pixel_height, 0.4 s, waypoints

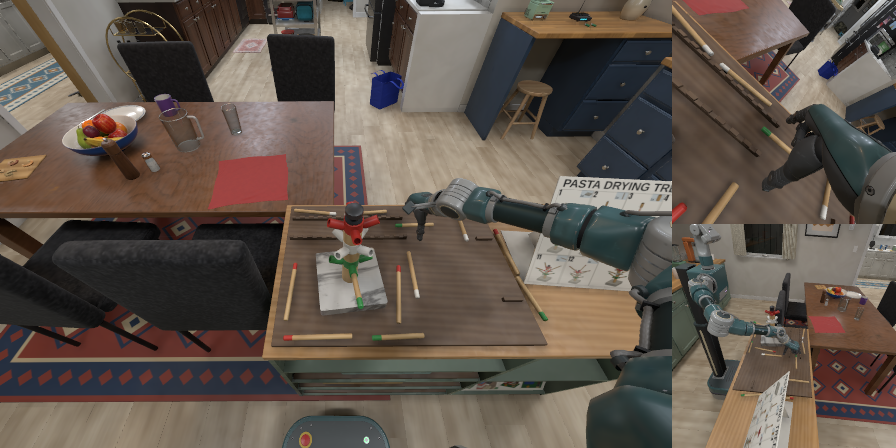R 230 591 500, -1 100 0, -19 0 98, 67, tips 15 -9 124, 16 105 124, 6 42 77, -10 40 65, -21 39 59. Base. Head 0 50. Camera 665, 0 77 64, 100 0 0

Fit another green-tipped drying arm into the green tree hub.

R413220073501502494484t500513498i499486499m500502498r500500501l500500501 B500500500 E499500
